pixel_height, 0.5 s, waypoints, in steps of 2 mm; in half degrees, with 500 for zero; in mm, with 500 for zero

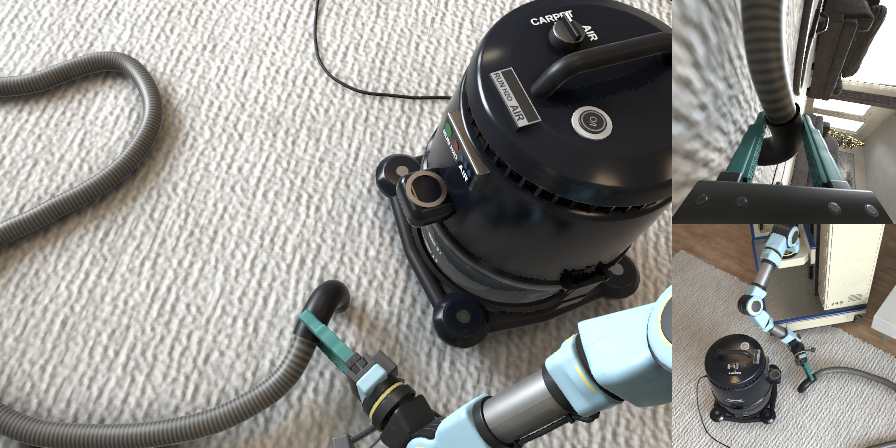R -2 822 229, -66 24 71, -17 -97 16, 41. Camera 896, 4 90 43, 100 -4 0

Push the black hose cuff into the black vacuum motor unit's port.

R310329029504498484459
